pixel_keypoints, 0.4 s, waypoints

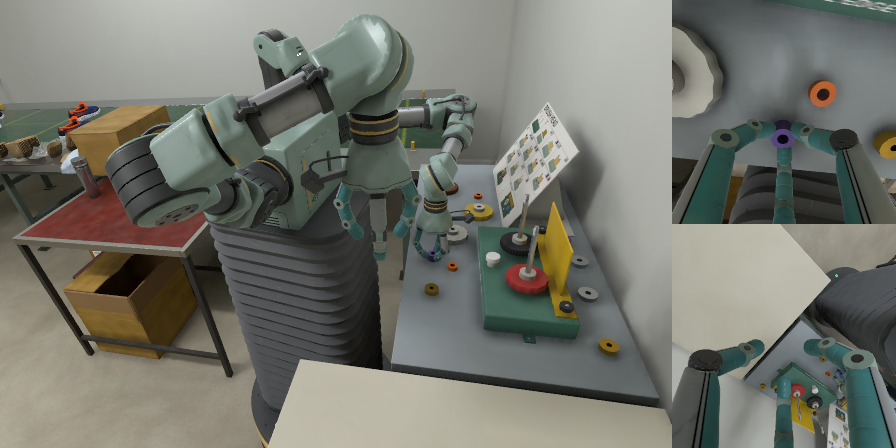R 61 17 577, 9 84 54, 6 -55 83, 52, tips 0 -34 146, 30 17 146, -29 17 146. L 273 83 1142, 9 84 54, 41 46 -78, 21, tips 0 17 146, 17 -10 146, -16 -9 146. Base. Camera 736, -10 -84 -54

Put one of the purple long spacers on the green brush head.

R538401500543537504541497497t500501500i500500500m500500500 L606465456607526463601519454t500492497i489506495m510506495 B500500500
